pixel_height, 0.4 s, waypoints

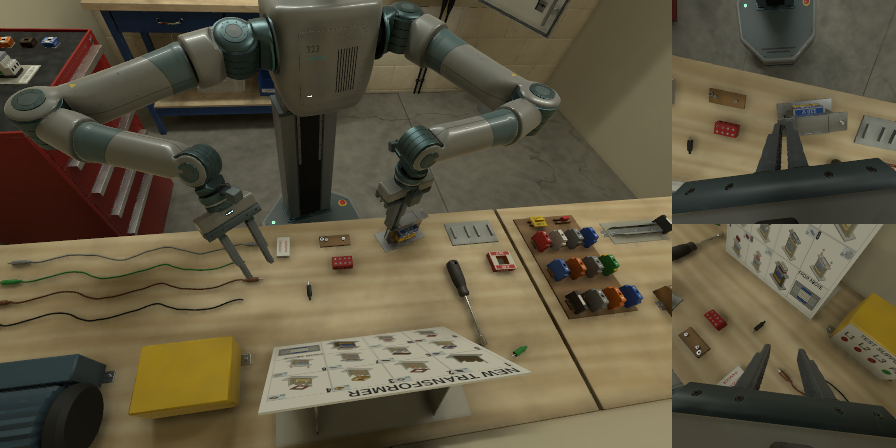R -141 663 339, 39 82 -41, -73 0 -69, 50. L 195 673 487, -1 100 0, 88 0 47, 9. Base. Camera 775, 5 82 57, 100 -6 0

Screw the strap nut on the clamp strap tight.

R257264112 L391221101500612500498 B500500500
